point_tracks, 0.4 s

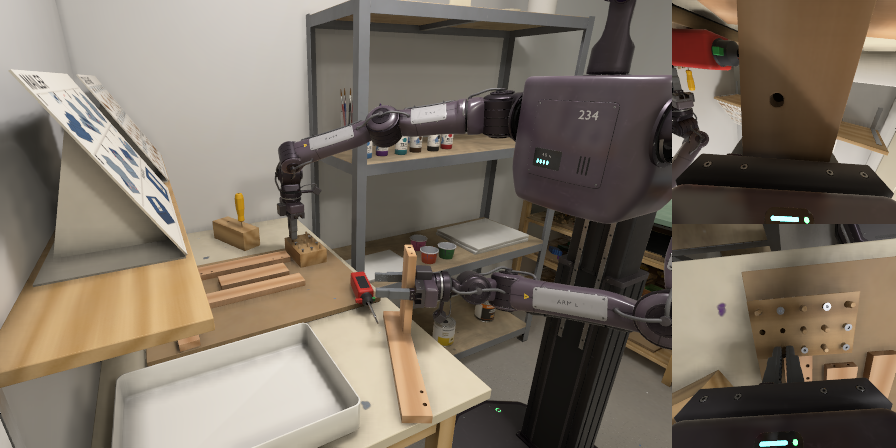R -143 36 1267, 1 93 37, 44 33 -84, 6. L 102 139 876, -100 -2 6, -7 36 -93, 59. Base. Camera 574, -1 -93 -36
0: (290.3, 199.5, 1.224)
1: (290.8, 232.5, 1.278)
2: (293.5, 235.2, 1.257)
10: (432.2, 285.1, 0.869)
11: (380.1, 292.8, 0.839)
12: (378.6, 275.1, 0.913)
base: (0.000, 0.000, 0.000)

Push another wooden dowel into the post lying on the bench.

0: (292.0, 189.4, 1.189)
1: (293.1, 224.1, 1.241)
2: (294.9, 226.2, 1.224)
10: (432.0, 285.5, 0.870)
11: (380.0, 291.6, 0.845)
12: (378.6, 276.3, 0.909)
